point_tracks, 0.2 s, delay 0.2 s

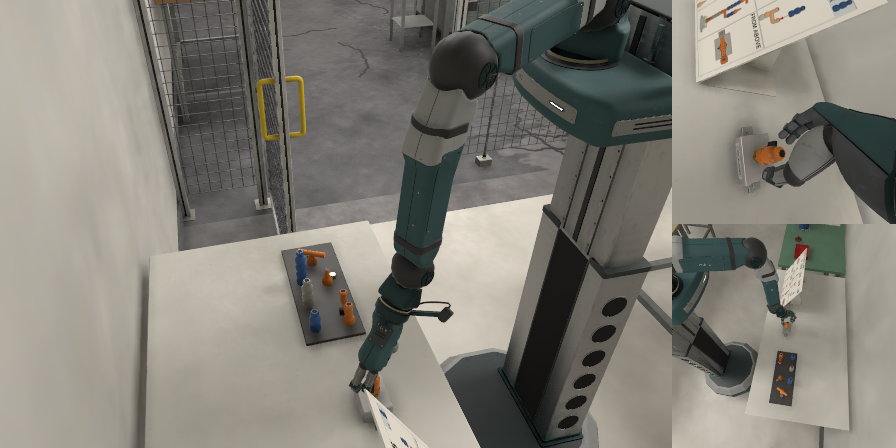R 74 289 1076, -4 66 75, -58 59 -56, 51, tips 15 14 125, 21 79 126, 4 81 125. Camera 1740, -2 -80 -60
0: (379.7, 341.8, 0.987)
1: (383.1, 359.9, 1.096)
2: (363.2, 387.3, 1.056)
3: (0.015, 0.014, 0.125)
4: (0.021, 0.079, 0.126)
5: (0.004, 0.081, 0.125)

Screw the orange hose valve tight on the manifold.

0: (401.6, 359.3, 0.976)
1: (374.1, 356.4, 1.092)
2: (376.7, 393.4, 1.060)
3: (0.015, 0.014, 0.124)
4: (0.021, 0.080, 0.126)
5: (0.004, 0.079, 0.125)
